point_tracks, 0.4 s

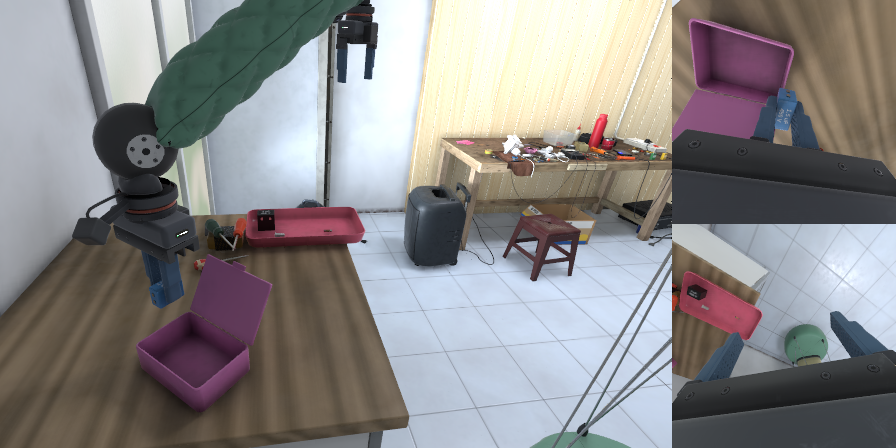R 50 -372 950, -4 89 46, 59 -35 73, 110. L -239 91 532, -5 89 45, -85 -27 45, 19. Camera 434, 4 -89 -45
0: (357.9, 20.8, 0.895)
1: (339.9, 76.6, 0.902)
2: (368.3, 73.3, 0.997)
10: (150.1, 210.5, 0.478)
11: (156.3, 283.0, 0.541)
12: (174.1, 292.6, 0.523)

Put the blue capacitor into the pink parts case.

0: (357.9, 21.0, 0.896)
1: (339.9, 76.7, 0.903)
2: (368.3, 73.5, 0.998)
10: (164.0, 233.9, 0.451)
11: (173.9, 309.7, 0.510)
12: (183.3, 315.6, 0.501)
